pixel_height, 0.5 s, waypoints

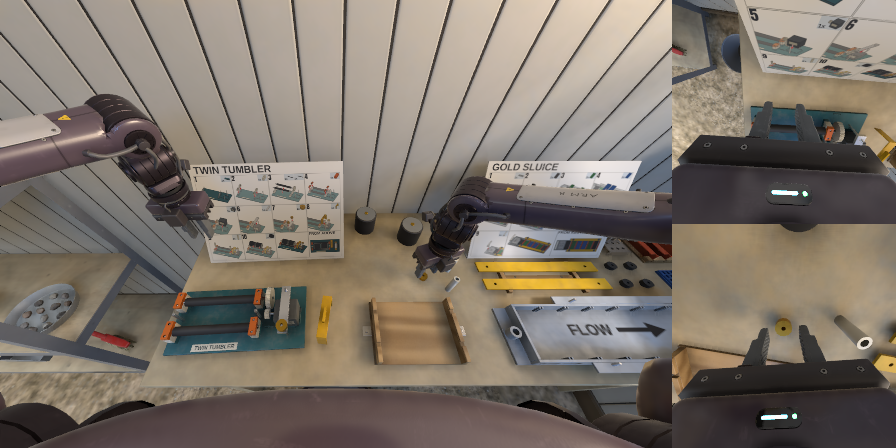R 261 583 311, 0 100 0, 95 0 30, 40. L -341 450 347, 0 100 0, 100 0 3, 30. Base. Head 0 50. Camera 626, 0 77 64, 100 0 0

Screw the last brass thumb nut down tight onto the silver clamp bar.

R423274016499500500500 L201232176500500500500 B500500500 E500500
